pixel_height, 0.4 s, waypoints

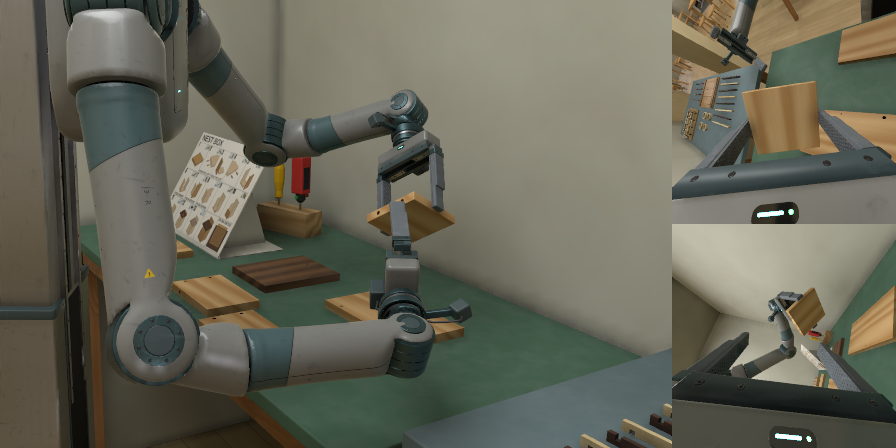R 107 352 1261, 1 -28 96, 2 96 28, 128. L 155 360 1498, 0 70 -71, -69 52 51, 119. Base. Camera 599, 1 25 97, 100 -3 0

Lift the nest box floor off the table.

R394248241508499502500 L410211275470533457490 B500500500
